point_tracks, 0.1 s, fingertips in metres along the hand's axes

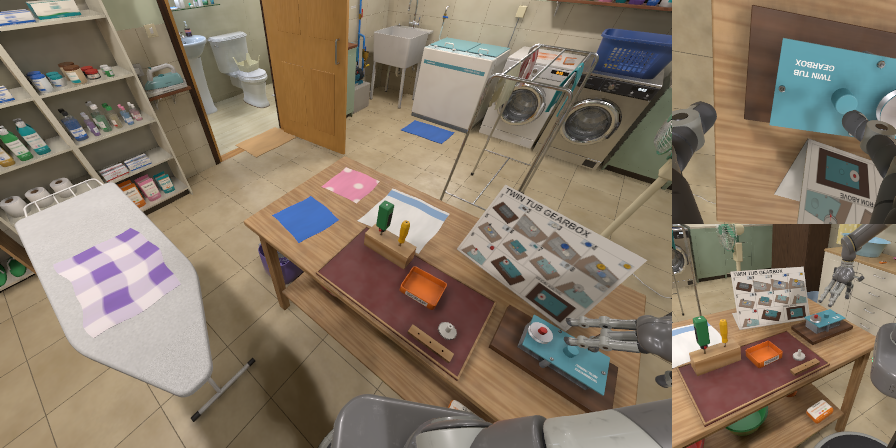R 710 335 672, 0 70 72, -83 -40 39, 113, tips 0 -73 176, 30 124 157, 0 64 178, -30 124 157. Base. Camera 1680, 0 -70 -72
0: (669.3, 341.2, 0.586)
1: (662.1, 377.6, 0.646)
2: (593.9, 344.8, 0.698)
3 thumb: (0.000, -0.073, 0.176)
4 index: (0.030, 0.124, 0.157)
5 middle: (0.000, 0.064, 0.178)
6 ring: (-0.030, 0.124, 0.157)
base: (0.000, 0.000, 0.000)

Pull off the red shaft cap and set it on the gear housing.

0: (659.9, 337.3, 0.594)
1: (649.1, 374.6, 0.652)
2: (591.1, 340.7, 0.708)
3 thumb: (0.000, -0.065, 0.176)
5 middle: (0.000, 0.052, 0.178)
